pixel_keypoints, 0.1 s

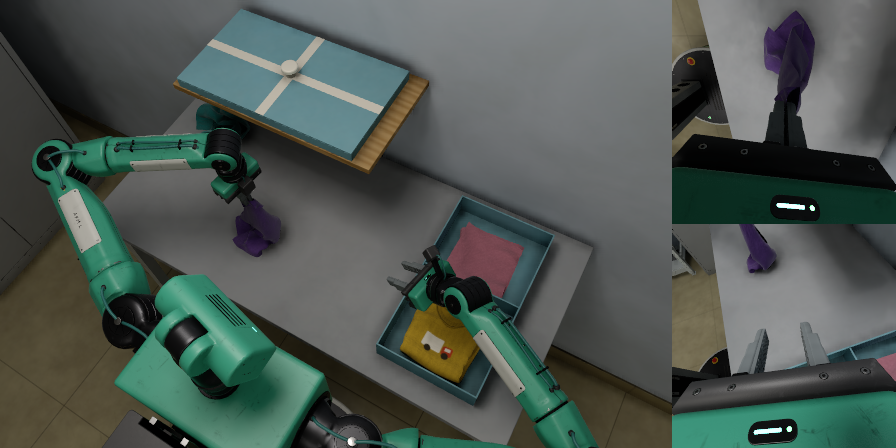R 144 111 1337, -55 -16 82, 68 -66 33, 40. L -220 -62 1453, 10 46 88, 65 -70 29, 2. Base. Camera 1452, -8 -50 -86

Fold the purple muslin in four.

R599592500 L411438510424473509419479510 B500500500
